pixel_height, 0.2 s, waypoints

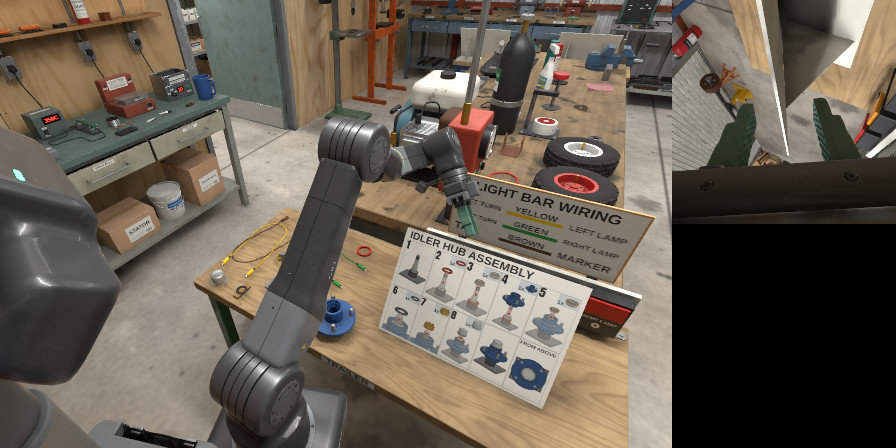R 310 556 683, 26 71 -65, 47 50 73, 46. Base. Camera 852, -2 61 79, 100 4 0

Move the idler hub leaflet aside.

R468236285 B500500500
